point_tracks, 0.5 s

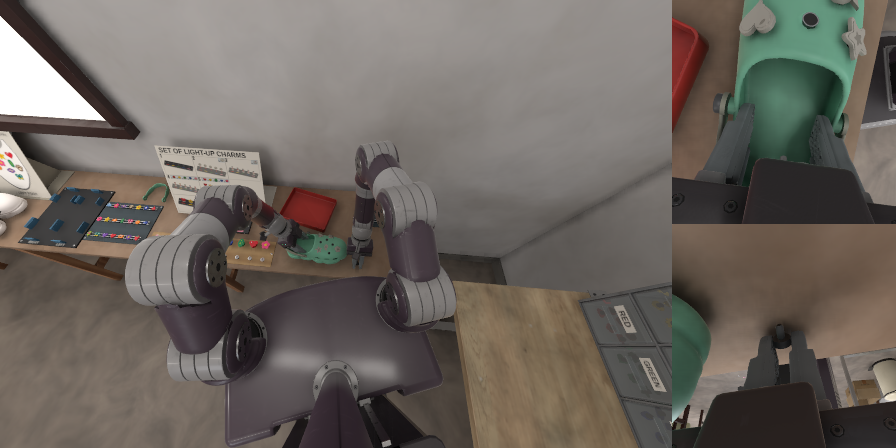R 86 163 902, -4 80 60, 100 8 -4, 14. L -131 81 892, 42 47 78, -8 87 -48, 50. Base. Head -13 61. Camera 887, 0 -48 -87
0: (359.4, 241.2, 0.830)
1: (352.0, 263.1, 0.903)
2: (360.5, 263.9, 0.901)
10: (284.0, 229.9, 0.798)
11: (300.6, 251.5, 0.875)
12: (303.3, 235.4, 0.909)
base: (0.000, 0.000, 0.000)
head: (-0.228, 1.063)

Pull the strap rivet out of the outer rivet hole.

0: (359.3, 241.2, 0.829)
1: (350.2, 263.0, 0.903)
2: (362.4, 264.1, 0.901)
10: (284.1, 229.9, 0.799)
11: (300.7, 251.6, 0.875)
12: (303.4, 235.3, 0.909)
